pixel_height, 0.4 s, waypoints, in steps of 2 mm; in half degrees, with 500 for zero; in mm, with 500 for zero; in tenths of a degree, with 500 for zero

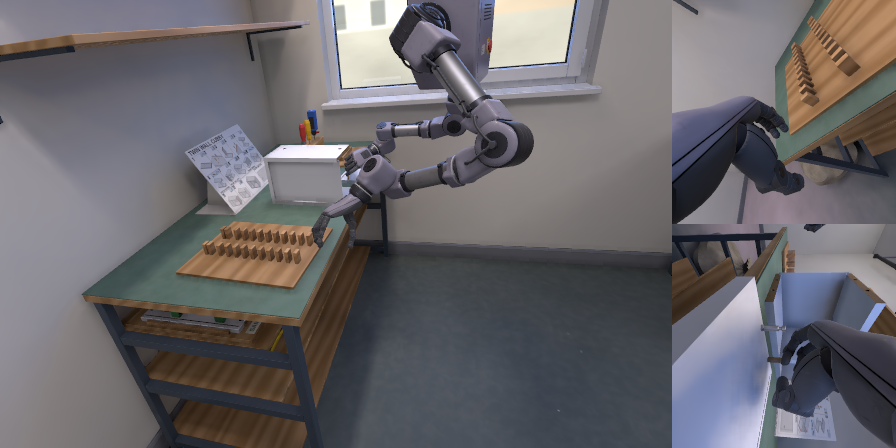R -17 579 1556, -80 57 21, -39 -21 -90, 7, tips 16 31 108, 22 62 108, 5 43 74, -11 40 66, -27 38 60. L -59 518 864, -14 92 -37, 99 13 -5, 65, tips 15 -6 124, 24 -87 125, 5 -87 125, -14 -86 122, -36 -87 109. Base. Camera 1417, -5 47 88, 99 11 0

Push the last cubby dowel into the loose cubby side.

R347176412500500499500t500500500i500500504m500500500r500500500l500500500 L335242450500500500499t500500500i500500500m500500500r500500500l499500499 B500500500
